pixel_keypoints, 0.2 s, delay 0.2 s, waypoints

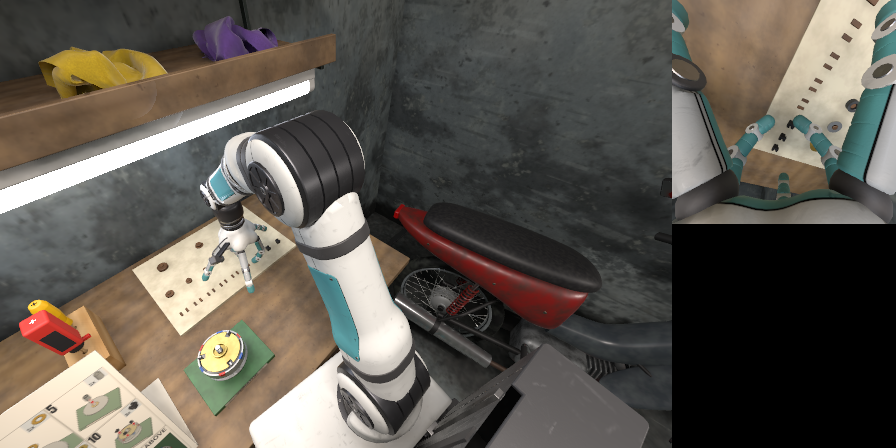R -263 104 794, 0 71 70, -35 -66 67, 155, tips 0 -118 127, 112 -36 129, 12 17 147, -69 95 130, -19 -6 146. Base. Camera 730, 0 -70 -71

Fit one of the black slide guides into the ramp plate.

R406497561411574552421505559t500500500i500500501m500500500r501500501l500500500 B500500500
